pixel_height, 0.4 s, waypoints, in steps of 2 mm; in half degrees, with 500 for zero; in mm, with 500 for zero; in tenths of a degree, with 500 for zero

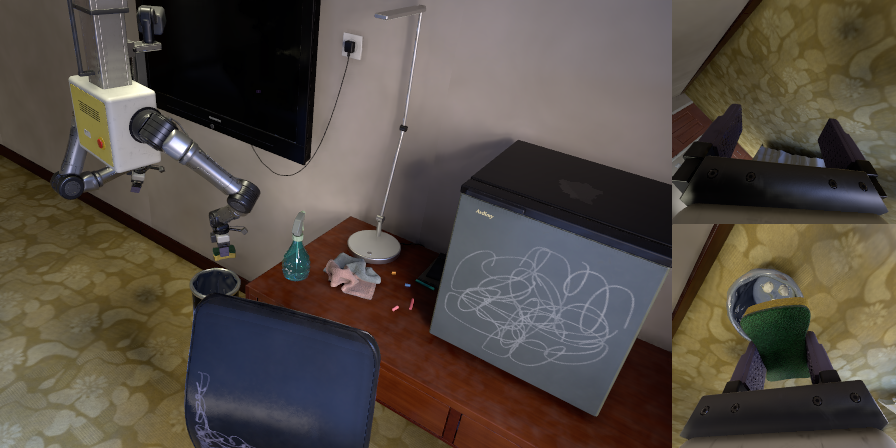R -387 1370 1992, 6 100 2, 34 0 -94, 48. L -827 1184 2233, -36 85 38, 17 46 -87, 94. Base. Camera 1867, 4 51 86, 100 -8 0

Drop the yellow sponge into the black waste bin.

R216259208499500504497 L135180342 B500500500
